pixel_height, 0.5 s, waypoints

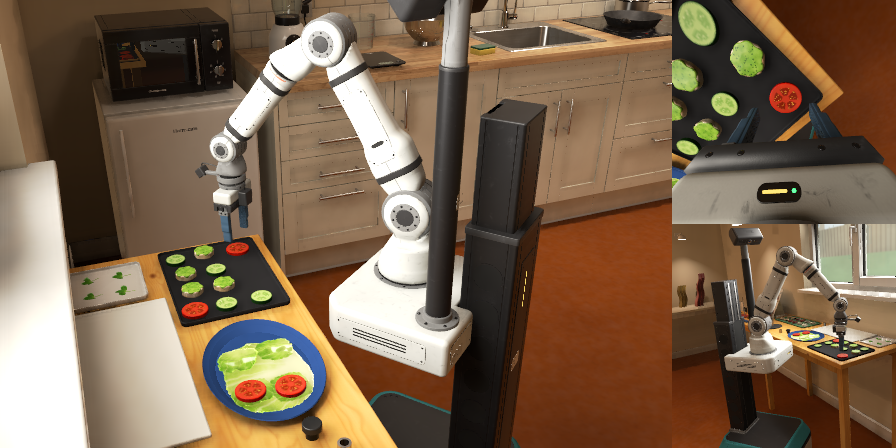R -256 804 1574, 1 100 -1, 37 0 93, 71. Base. Camera 870, 0 45 89, 100 1 0

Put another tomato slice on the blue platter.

R235232054501501500500 B500500500
